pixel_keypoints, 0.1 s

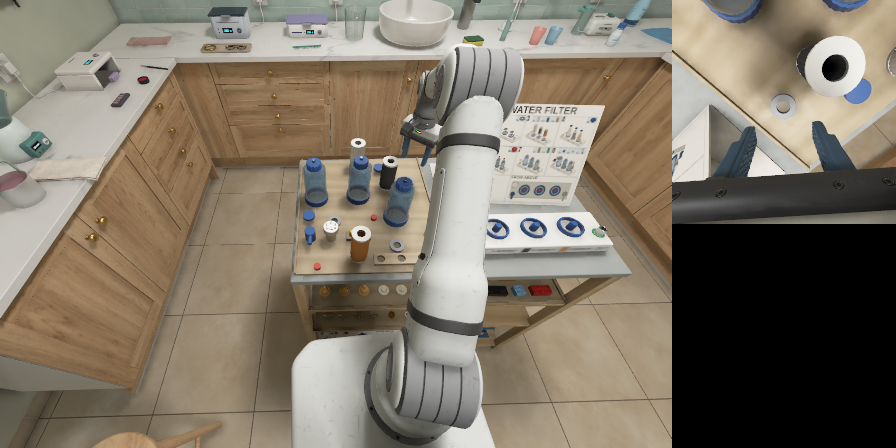R 247 -209 896, 0 61 79, -78 -50 38, 58. Base. Camera 703, 0 -61 -80

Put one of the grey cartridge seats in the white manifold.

R584368549585422546565407544 B500500500
